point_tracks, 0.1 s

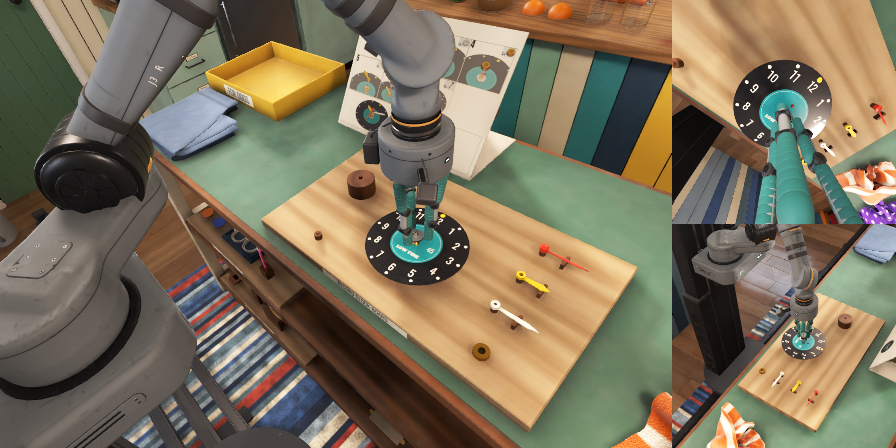R 132 12 664, 14 69 71, 72 -56 41, 25. Base. Camera 1452, -14 -70 -70
0: (414.7, 173.4, 0.579)
1: (405.7, 237.8, 0.654)
2: (423.2, 222.3, 0.673)
base: (0.000, 0.000, 0.000)

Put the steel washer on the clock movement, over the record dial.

0: (415.4, 174.4, 0.580)
1: (407.4, 237.6, 0.657)
2: (422.7, 224.1, 0.673)
